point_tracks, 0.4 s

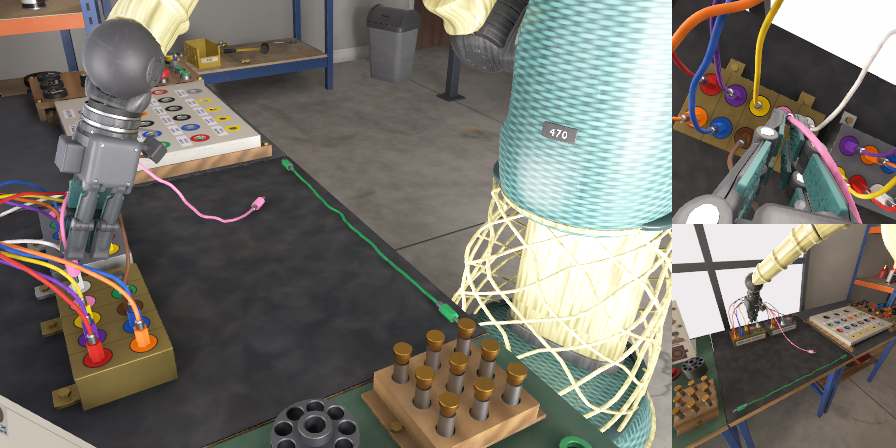R -310 23 737, -30 91 29, -59 -42 69, 8. Base. Camera 531, 0 -86 -51
0: (104.0, 150.5, 0.702)
1: (88.7, 246.7, 0.727)
2: (82.0, 236.9, 0.746)
base: (0.000, 0.000, 0.000)

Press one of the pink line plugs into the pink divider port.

0: (108.3, 167.7, 0.713)
1: (92.1, 260.4, 0.741)
2: (87.3, 253.2, 0.755)
